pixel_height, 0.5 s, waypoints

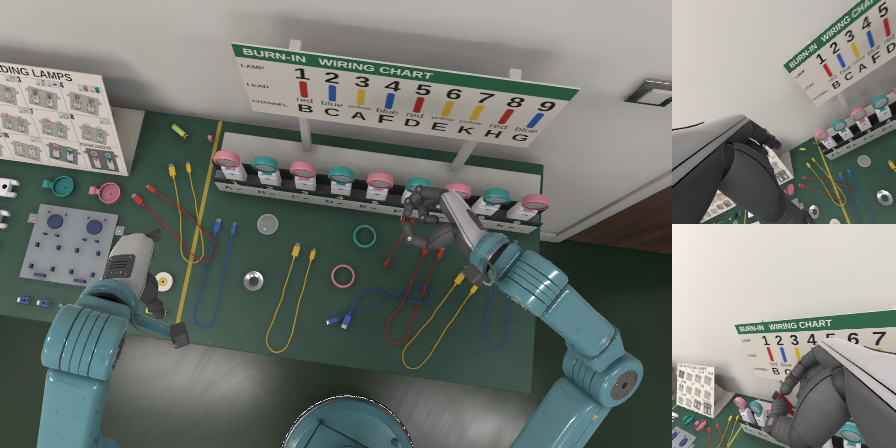R 110 821 213, -82 57 5, 6 0 100, 1, tips 18 34 107, 19 57 108, 6 44 67. L -256 772 122, 0 100 0, 12 0 -99, 72, tips 15 12 123, 16 -106 124, 6 -44 75. Base. Camera 1357, 1 97 24, 100 -1 0

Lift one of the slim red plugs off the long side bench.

R392271486500474500499t501503498i500498499m500500500 L156271584500500500499t500500500i500500500m500500500 B500500500
